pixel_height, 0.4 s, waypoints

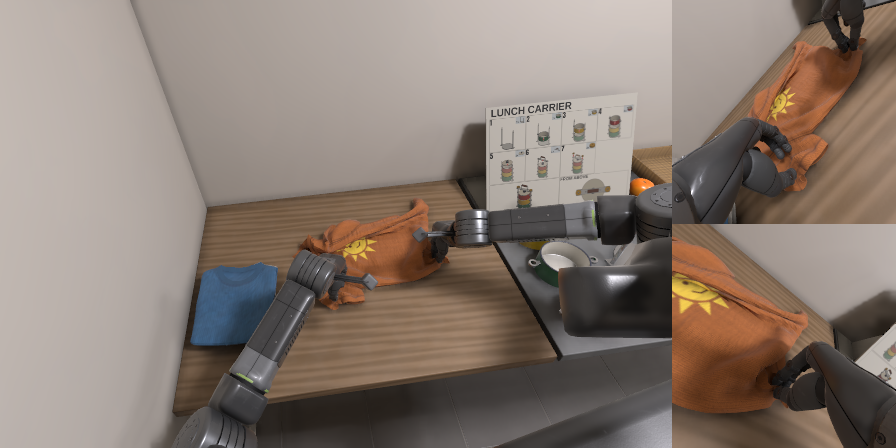R 229 747 649, 0 100 0, -6 0 100, 0, tips 15 38 125, 24 51 126, 7 52 126, -10 43 56, -22 42 51. L -31 731 537, 0 100 3, -19 3 -98, 22, tips 15 -30 124, 24 -69 125, 7 -66 125, -9 -41 65, -21 -39 59. Base. Camera 764, -3 69 72, 100 4 0

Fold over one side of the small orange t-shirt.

R438255017t506547472i493477488m497478486r500500500l500500501 L335288036501500499516t500510500i499496500m500492499r500500501l500500501 B500500500
